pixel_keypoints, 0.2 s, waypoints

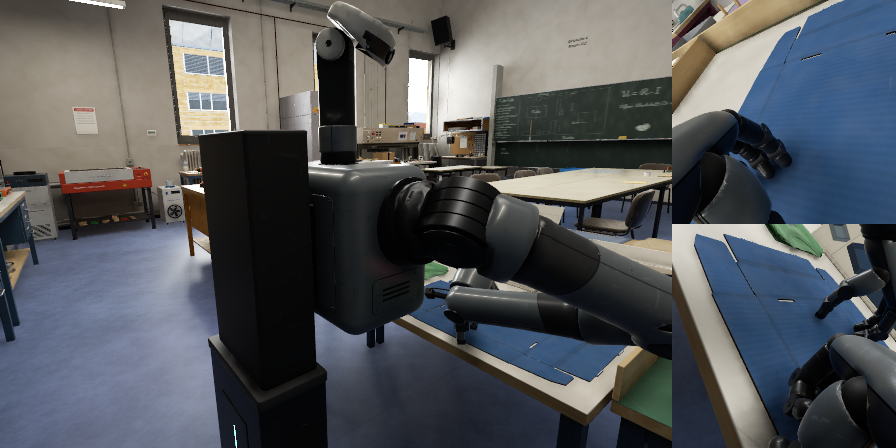R 315 286 918, 2 98 22, 33 -21 92, 1, tips 17 23 108, 24 36 73, 6 44 75, -13 40 67. L 419 233 1085, 2 97 23, -99 -1 17, 65, tips 16 -6 124, 27 -88 125, 6 -88 124, -16 -89 121. Base. Camera 1292, -2 -98 -22

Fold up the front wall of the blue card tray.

R625605503622675499622666507t499500500i500500500m500500500r500500499 L640562502621616502654619501t500500500i500500500m500500500r500500500 B500500500
